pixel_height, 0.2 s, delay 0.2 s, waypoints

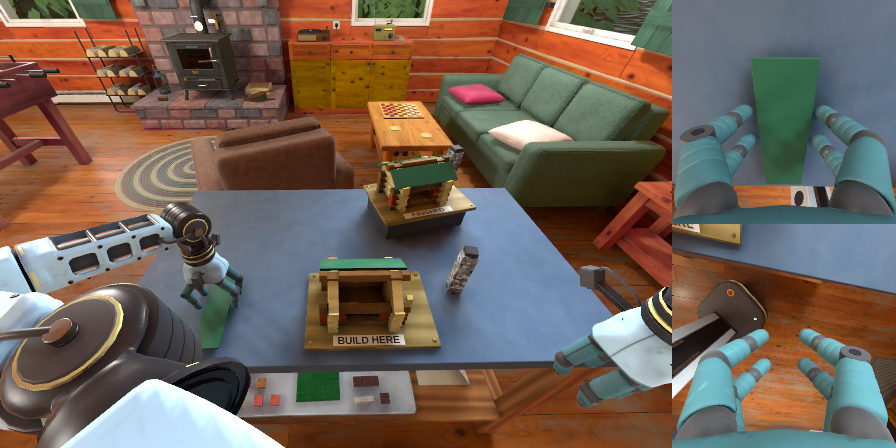R 331 382 125, 0 100 0, 98 0 20, 31, tips 19 -24 131, 19 24 131, -19 24 131, -19 -24 131. L -277 553 355, 0 100 -7, 100 0 4, 65, tips 18 41 131, 19 -41 131, -19 -41 131, -19 41 131. Base. Head 40 42. Camera 573, 0 67 74, 100 0 0

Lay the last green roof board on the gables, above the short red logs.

R590377191501500499501i500500500m500500500r500500500 L218297019501500500491t500495500i500505500m500506500r500495500 B500500500 E499500
